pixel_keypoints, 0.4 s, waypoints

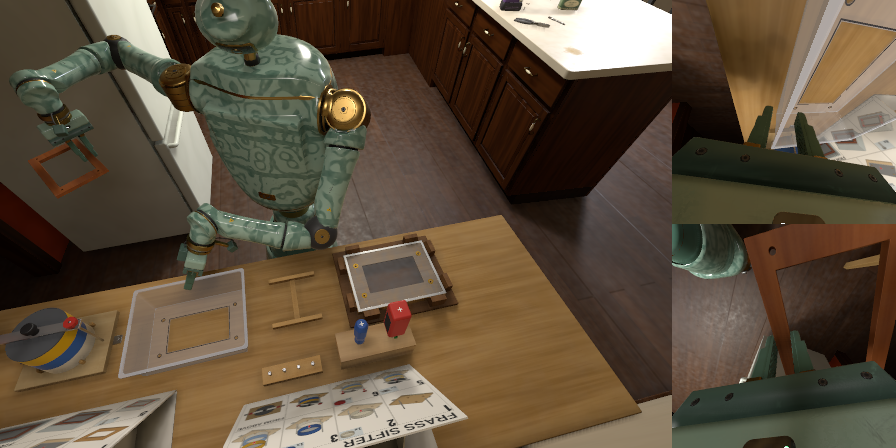R -758 -212 957, 3 62 78, -66 60 -45, 20. L -412 158 881, -42 79 45, 21 56 -80, 32. Base. Camera 854, -2 -62 -78

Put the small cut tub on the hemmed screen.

R225344500257393496249397505 L360551522349608517353586524 B500500500
